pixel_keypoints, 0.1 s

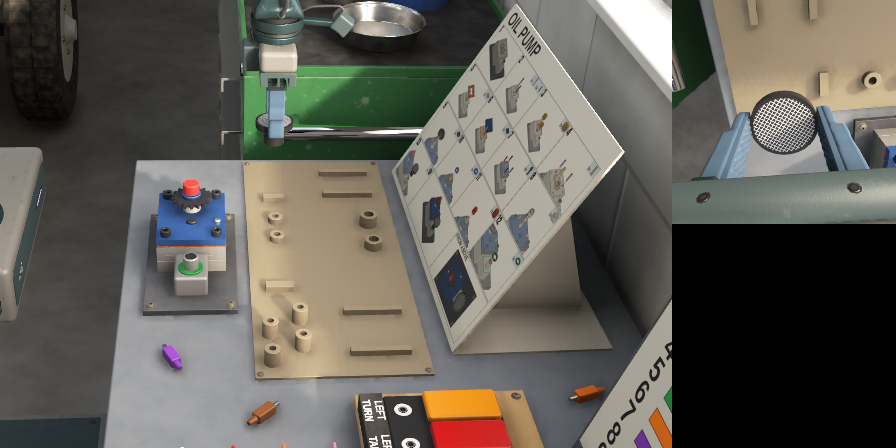R -84 -145 1464, -5 85 53, 10 53 -84, 50. Base. Camera 766, 5 -84 -53

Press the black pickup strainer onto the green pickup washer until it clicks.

R427225467425335466427365471 B500500500
